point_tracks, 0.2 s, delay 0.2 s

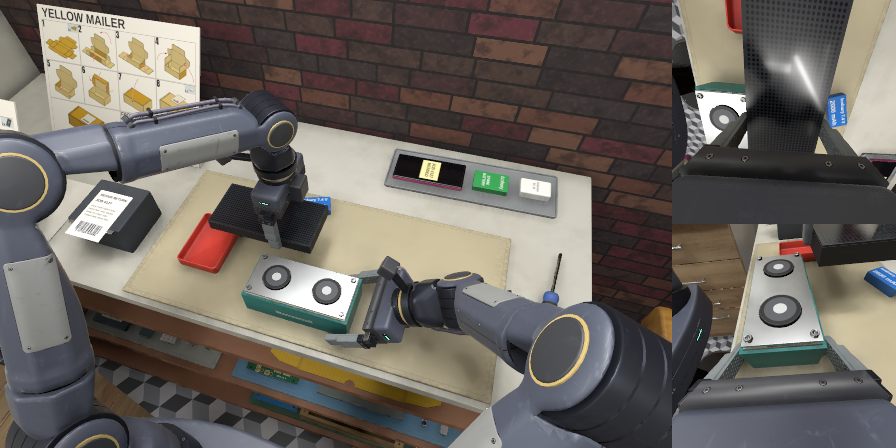R 15 147 794, -76 16 64, 32 -76 57, 110. L -89 -8 820, 4 62 78, 32 -75 58, 96. Base. Camera 1542, -4 -61 -79
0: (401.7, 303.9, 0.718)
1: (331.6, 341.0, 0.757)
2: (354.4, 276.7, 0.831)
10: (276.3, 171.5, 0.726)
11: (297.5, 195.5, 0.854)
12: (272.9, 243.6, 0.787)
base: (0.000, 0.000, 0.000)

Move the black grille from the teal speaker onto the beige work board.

0: (421.3, 299.8, 0.688)
1: (347.2, 338.6, 0.728)
2: (369.4, 272.1, 0.802)
10: (256.1, 137.3, 0.788)
11: (277.6, 165.8, 0.913)
12: (255.5, 204.4, 0.852)
